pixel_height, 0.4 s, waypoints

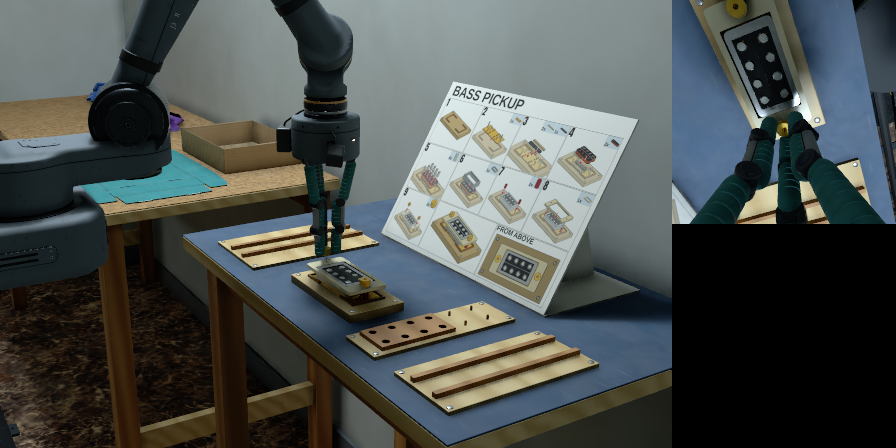R -18 428 1226, -1 100 0, -62 -1 -79, 14. Base. Camera 493, 0 31 95, 100 1 0

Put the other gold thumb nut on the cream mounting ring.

R326245062501500499486 B500500500
